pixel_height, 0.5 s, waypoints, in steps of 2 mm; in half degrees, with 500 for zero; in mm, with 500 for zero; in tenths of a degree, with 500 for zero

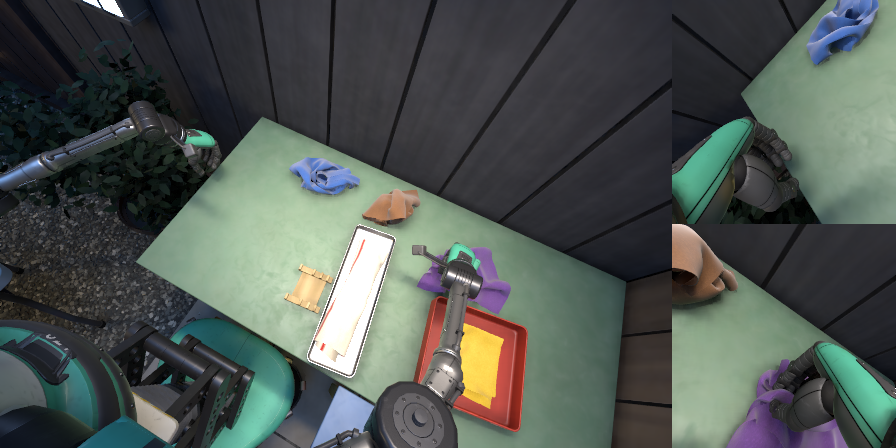R 336 780 256, 2 100 2, 60 -3 80, 9, tips 15 30 125, 21 53 126, 4 55 126, -13 58 122, -28 60 109. L -322 715 508, -13 98 -17, -59 -22 -78, 23, tips 15 -28 124, 21 -65 125, 4 -65 125, -13 -66 122, -28 -68 109. Base. Camera 1560, 5 90 43, 100 -5 0

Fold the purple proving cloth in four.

R444265390500500500491t501518496i499488497m501492498r500490500l500490500 L206167422500500500499t500500501i500500500m500499500r500500500l500500500 B500500500
